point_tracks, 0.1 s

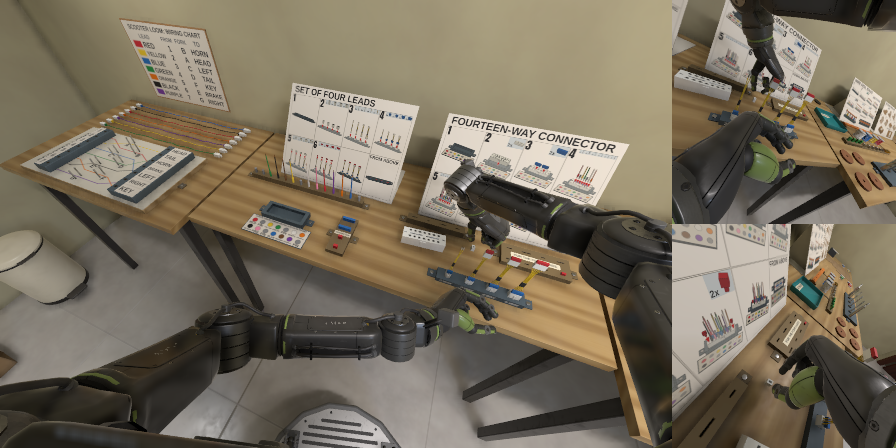R 386 40 724, 2 61 79, 97 19 -18, 7, tips 15 31 125, 15 62 126, 6 44 74, -10 40 66, -21 39 60. L 314 200 550, 89 44 12, -27 73 -63, 14, tips 15 -32 124, 24 -61 125, 6 -61 125, -10 -40 66, -22 -39 59. Base. Head 6 49. Camera 1426, 0 -66 -75
0: (498.5, 209.1, 0.629)
1: (472.7, 236.9, 0.727)
2: (483.4, 239.0, 0.722)
3: (0.015, 0.031, 0.125)
4: (0.015, 0.062, 0.126)
5: (0.006, 0.044, 0.074)
6: (-0.010, 0.040, 0.066)
7: (-0.021, 0.039, 0.060)
10: (438.6, 296.6, 0.536)
11: (488.7, 328.4, 0.540)
12: (487.3, 312.6, 0.561)
13: (0.015, -0.032, 0.124)
14: (0.024, -0.061, 0.125)
15: (0.006, -0.061, 0.125)
16: (-0.010, -0.040, 0.066)
17: (-0.022, -0.039, 0.059)
base: (0.000, 0.000, 0.000)
head: (0.104, 0.850)

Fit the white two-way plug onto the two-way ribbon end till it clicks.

0: (495.2, 213.2, 0.641)
1: (470.1, 239.7, 0.739)
2: (480.7, 241.7, 0.735)
4: (0.015, 0.063, 0.126)
5: (0.006, 0.044, 0.075)
10: (438.9, 296.7, 0.535)
11: (488.9, 328.5, 0.539)
12: (487.6, 312.8, 0.560)
13: (0.015, -0.032, 0.125)
14: (0.024, -0.061, 0.126)
